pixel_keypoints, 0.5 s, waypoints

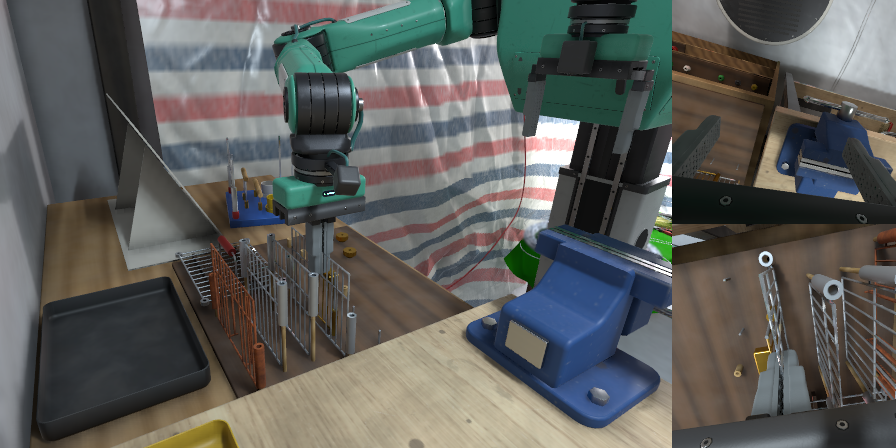R -23 53 583, -2 92 39, -86 18 -47, 2. L 311 -117 566, -2 92 39, 59 32 -74, 110. Base. Camera 387, 2 -92 -39

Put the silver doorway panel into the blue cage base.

R484355457489493459477496462 L757217500 B500500500
